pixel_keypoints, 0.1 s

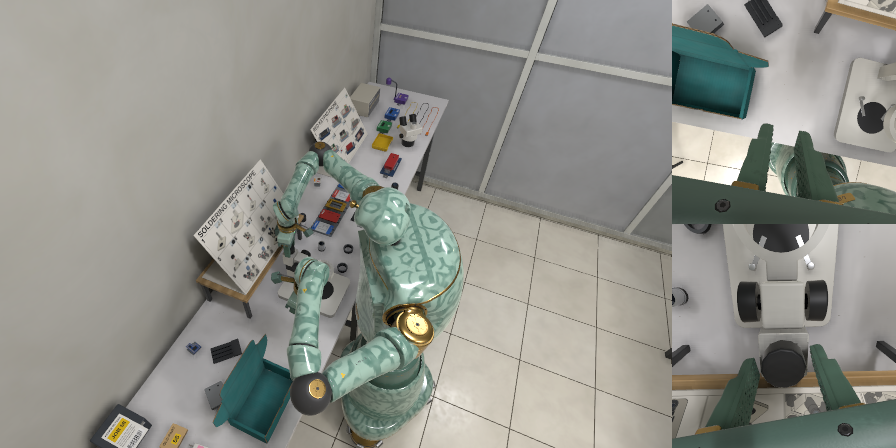R -173 92 1554, -2 67 74, -20 72 -66, 48. L -120 245 1239, -28 55 79, 40 -68 62, 22. Base. Camera 1443, 1 -67 -75

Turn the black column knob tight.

R451503501452525500456545501 L468595500
